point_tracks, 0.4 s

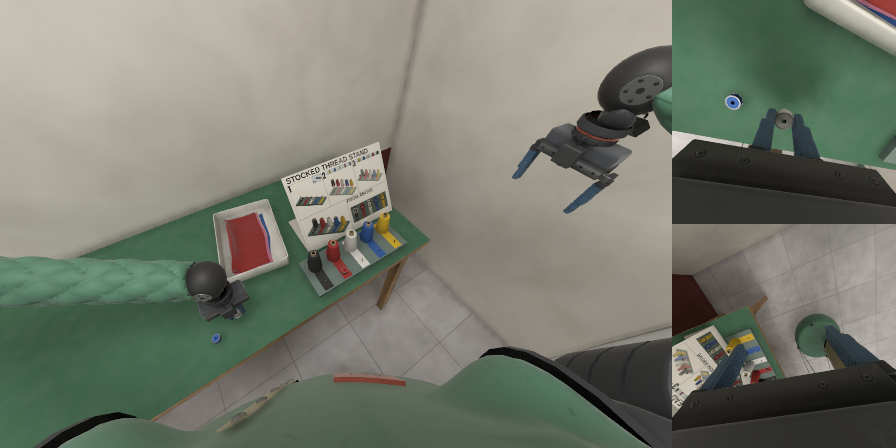R 455 -76 497, 0 64 77, 43 70 -57, 110. L -294 260 670, 0 64 77, 83 -42 35, 24. Base. Head -8 50. Camera 746, 0 -64 -77
0: (590.3, 137.3, 0.405)
1: (516.3, 171.4, 0.535)
2: (573.4, 207.7, 0.460)
10: (219.6, 295.2, 0.578)
11: (242.7, 307.1, 0.678)
12: (228.0, 315.5, 0.663)
base: (0.000, 0.000, 0.000)
head: (-0.141, 0.872)

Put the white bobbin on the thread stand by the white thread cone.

0: (589.2, 137.3, 0.408)
1: (515.8, 171.2, 0.538)
2: (572.5, 207.2, 0.463)
10: (256.6, 280.2, 0.593)
11: (272.9, 294.8, 0.692)
12: (261.0, 301.6, 0.678)
base: (0.000, 0.000, 0.001)
